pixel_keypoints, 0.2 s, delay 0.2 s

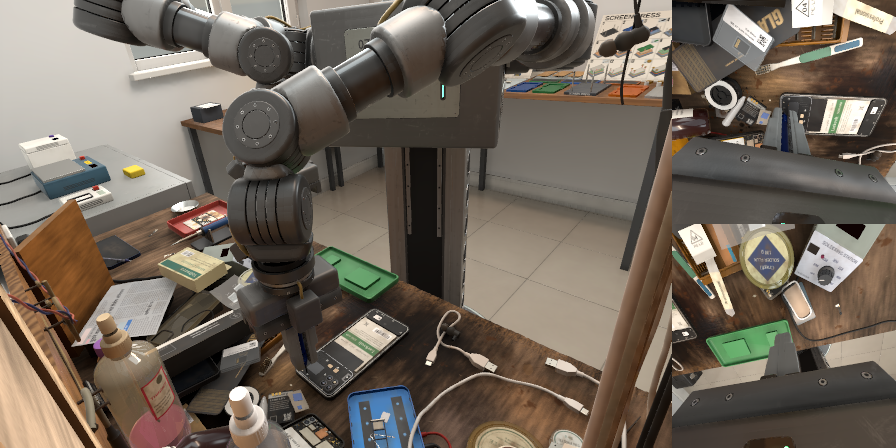R -69 4 722, 11 88 47, -68 -28 68, 0. L -42 168 514, 12 88 47, 84 -34 43, 8. Base. Camera 425, -11 -88 -47

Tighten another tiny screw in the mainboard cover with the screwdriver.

R450408499 L451580500473687498460700502 B500500500
